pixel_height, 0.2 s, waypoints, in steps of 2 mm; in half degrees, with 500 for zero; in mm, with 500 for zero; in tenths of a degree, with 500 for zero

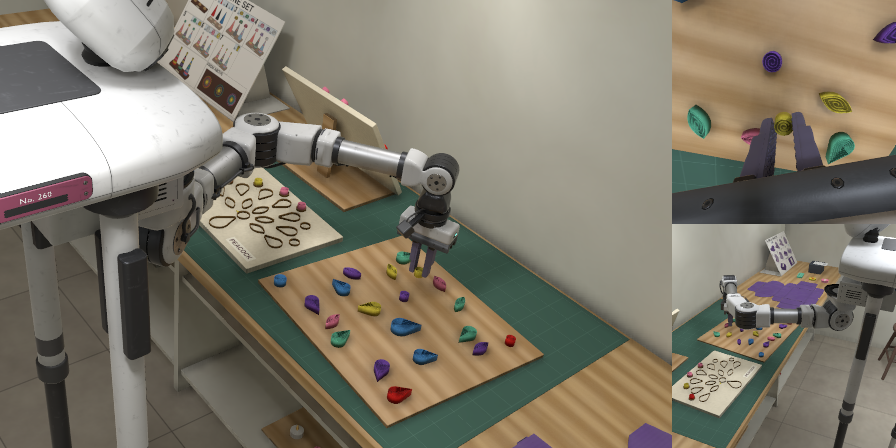R 286 987 1356, 0 100 0, -87 0 49, 18. Base. Camera 1843, 6 55 83, 99 -11 0

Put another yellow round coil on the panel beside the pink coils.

R402253434500498500496 B500500500
